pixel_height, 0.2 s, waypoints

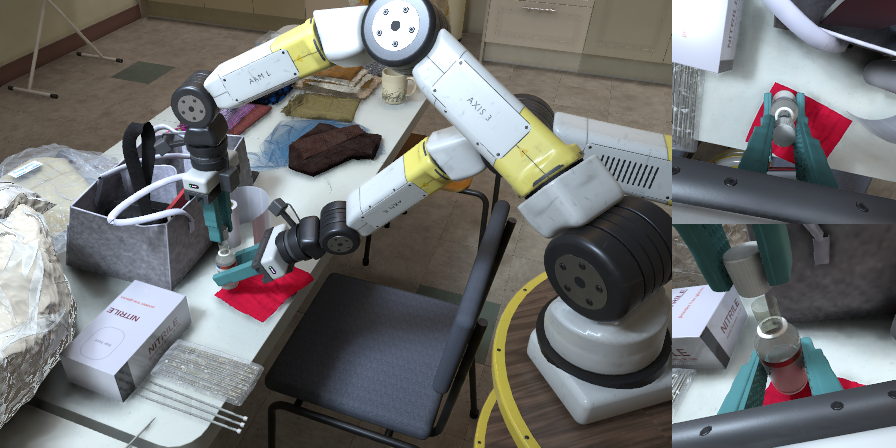R -224 773 904, -86 49 12, 15 0 99, 36. L -219 672 902, 1 100 0, 37 0 93, 23. Camera 829, -1 59 81, 100 1 0

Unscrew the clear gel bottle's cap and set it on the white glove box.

R223270057500500500464 L218230158500500500477
